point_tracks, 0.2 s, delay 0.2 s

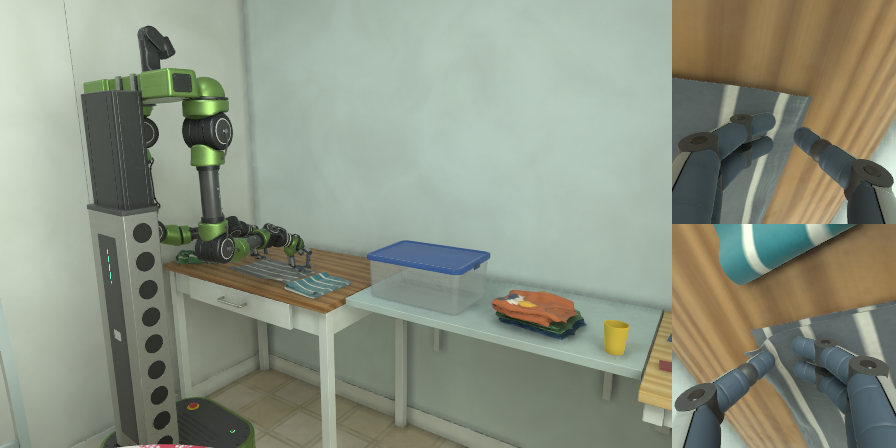R -135 176 2072, 36 77 53, -75 58 -32, 15, tips 0 -17 145, 12 15 146, -12 15 146. L -337 140 2272, 36 77 53, 40 -64 65, 16, tips 0 17 145, 12 -16 147, -12 -16 146. Base. Camera 1400, -2 -98 -20
0: (291.8, 243.5, 2.008)
1: (306.4, 262.1, 2.077)
2: (300.1, 267.0, 2.066)
3: (0.000, -0.017, 0.145)
4: (0.012, 0.015, 0.146)
5: (-0.012, 0.015, 0.146)
10: (250.8, 233.5, 2.208)
11: (264.4, 250.4, 2.284)
12: (260.5, 255.7, 2.260)
13: (0.000, 0.017, 0.145)
14: (0.012, -0.016, 0.147)
15: (-0.012, -0.016, 0.146)
base: (0.000, 0.000, 0.000)

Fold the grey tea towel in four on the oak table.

0: (292.5, 241.3, 2.008)
1: (308.1, 259.1, 2.080)
2: (299.7, 265.8, 2.065)
3: (0.000, -0.023, 0.145)
4: (0.012, 0.021, 0.146)
5: (-0.012, 0.021, 0.146)
10: (251.3, 231.8, 2.209)
11: (265.3, 248.0, 2.288)
12: (260.4, 254.7, 2.258)
13: (0.000, 0.022, 0.145)
14: (0.012, -0.021, 0.147)
15: (-0.012, -0.021, 0.146)
